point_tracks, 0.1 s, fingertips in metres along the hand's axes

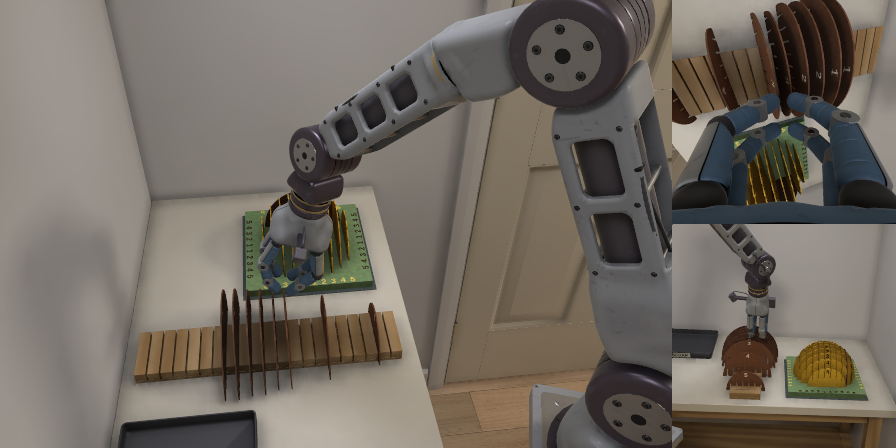R -82 88 1022, -27 75 60, -96 -21 -17, 7, tips 18 -12 146, 18 11 146, -18 12 146, -18 -11 146. Base. Camera 854, 0 -77 -64
0: (301.8, 221.7, 0.950)
1: (291.9, 279.6, 1.024)
2: (275.6, 276.3, 1.020)
3 thumb: (0.018, -0.012, 0.146)
4 index: (0.018, 0.011, 0.146)
5 middle: (-0.018, 0.012, 0.146)
6 ring: (-0.018, -0.011, 0.146)
base: (0.000, 0.000, 0.000)

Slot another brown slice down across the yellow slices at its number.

0: (303.7, 235.8, 0.938)
1: (292.4, 293.4, 1.012)
2: (276.0, 291.2, 1.005)
3 thumb: (0.018, -0.011, 0.146)
